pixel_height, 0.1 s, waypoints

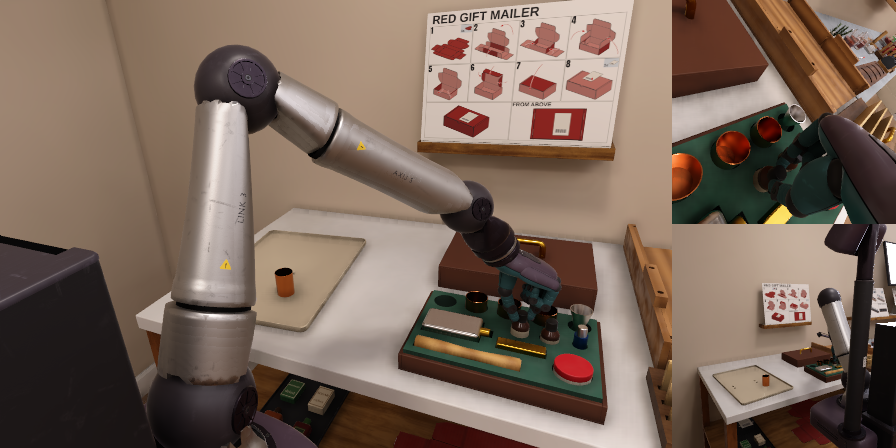R 284 441 615, 0 100 0, 100 0 6, 5, tips 15 32 124, 16 60 126, 7 45 63, -10 43 56, -22 42 51. Base. Camera 521, -3 39 92, 100 7 0

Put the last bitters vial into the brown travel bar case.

R522315075500501500495t501509498i501491497m500500500r500500500l501499501 B500500500
